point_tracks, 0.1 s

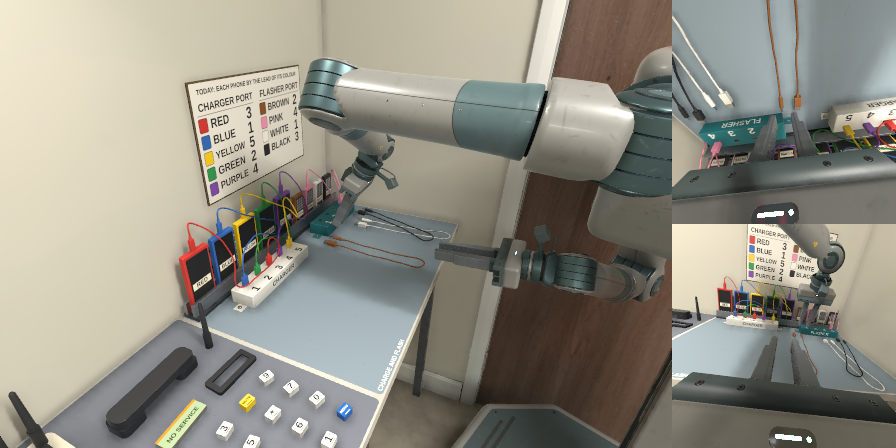R 245 62 861, -86 -13 49, 50 -41 76, 26. L 10 -13 1100, -36 72 59, -44 42 -79, 27. Base. Camera 569, -1 -89 -46
0: (497.7, 259.3, 0.802)
1: (438.7, 254.6, 0.844)
2: (444.4, 245.3, 0.879)
10: (354.7, 186.6, 1.030)
11: (335.1, 221.9, 1.082)
12: (341.9, 215.4, 1.119)
base: (0.000, 0.000, 0.000)

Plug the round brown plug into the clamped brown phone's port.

0: (497.6, 259.4, 0.802)
1: (438.6, 254.7, 0.844)
2: (444.2, 245.4, 0.879)
10: (355.2, 187.3, 1.031)
11: (335.1, 222.3, 1.083)
12: (341.9, 215.7, 1.120)
